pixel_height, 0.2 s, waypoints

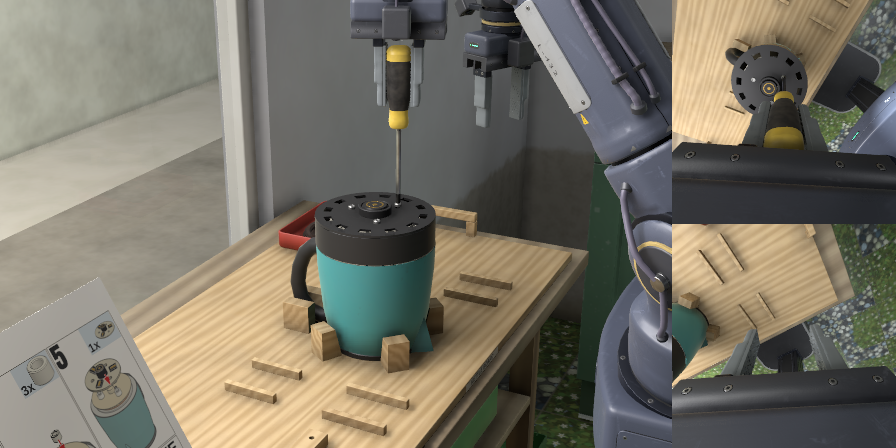R 228 398 1390, 0 100 0, 80 1 59, 56. L 70 315 1189, 0 100 0, 99 0 -15, 29. Base. Camera 652, -1 38 93, 100 2 0

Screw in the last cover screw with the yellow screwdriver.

R499113254 L398099332500560500471 B500500500
